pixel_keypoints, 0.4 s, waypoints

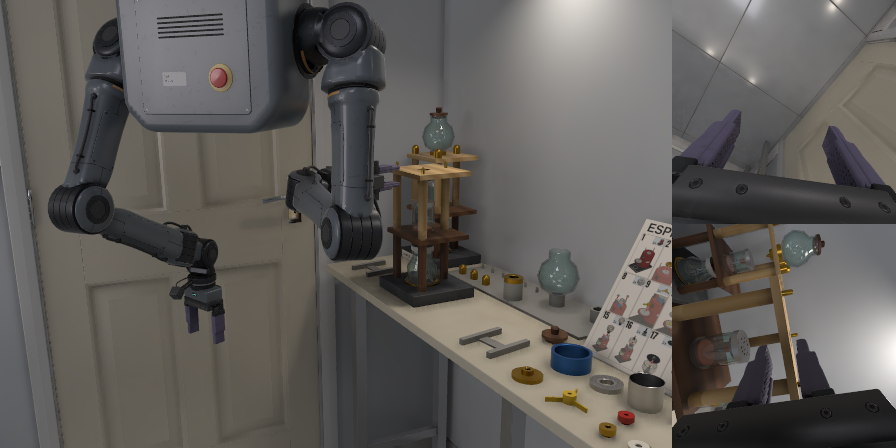R 140 -119 1556, 74 -17 66, -2 -97 -22, 30. L -326 272 1574, 2 97 22, -74 -14 66, 94. Base. Camera 1357, -2 -97 -22

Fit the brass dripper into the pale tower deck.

R520436500554442500554412500 L367592500 B500500500
